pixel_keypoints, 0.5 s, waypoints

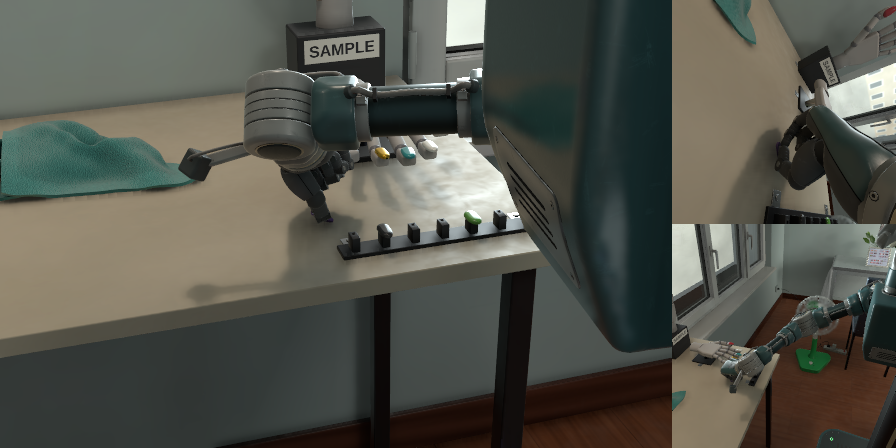R -13 -14 1169, 35 74 58, -13 -57 81, 0, tips 18 40 106, 19 53 107, 7 44 63, -10 42 56, -22 42 51. Base. Camera 534, -2 -89 -46

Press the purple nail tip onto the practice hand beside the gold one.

R458352506494492495498479494t501504499i501496498m500500500r500499501l500500500 B500500500
